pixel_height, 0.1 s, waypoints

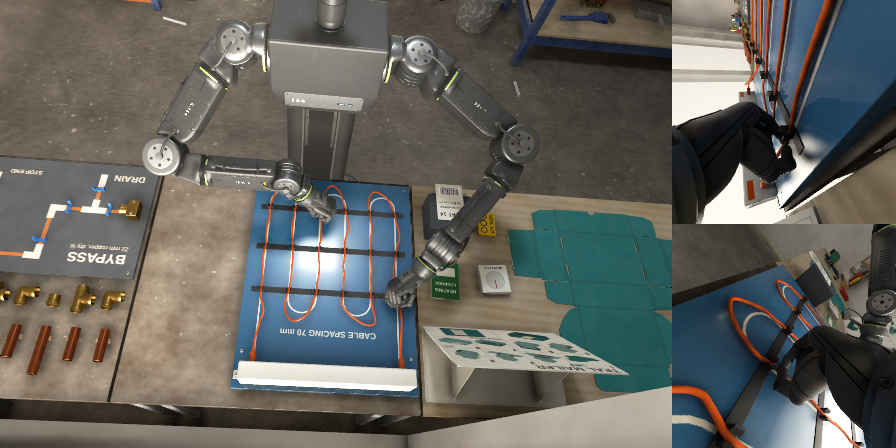R 58 1115 592, -1 99 -14, 100 0 -3, 0, tips 14 33 90, 16 41 91, 6 38 53, -9 36 47, -19 35 43. L 255 1114 337, 5 74 -67, 100 1 8, 0, tips 15 -30 90, 16 -44 92, 6 -38 52, -8 -36 47, -18 -35 42. Base. Camera 1137, 8 89 46, 100 -9 0

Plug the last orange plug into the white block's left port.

R322216022500500500501t501499499i500504499m500498503r500498502l501498502 L397308021501500500500t500499499i500499498m500501504r500502502l500500502 B500500500
